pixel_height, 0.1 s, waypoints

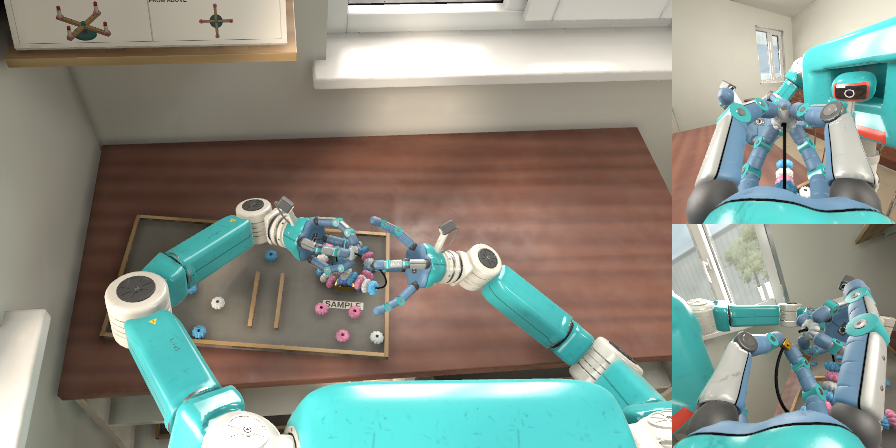R 105 881 530, -91 -35 -21, -41 83 38, 6, tips 0 -9 123, 75 0 122, 0 10 123, -75 0 122. L 60 878 555, 81 -31 -49, -57 -62 -54, 22, tips 0 18 122, 18 0 123, 0 -17 123, -18 0 122. Base. Camera 1080, 3 82 57, 100 -4 0

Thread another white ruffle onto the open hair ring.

R376264199500500500494t500506497i499500500m500491495r500500500 L348251202500500501506t500504500i504500500m500496500r496500500 B500500500
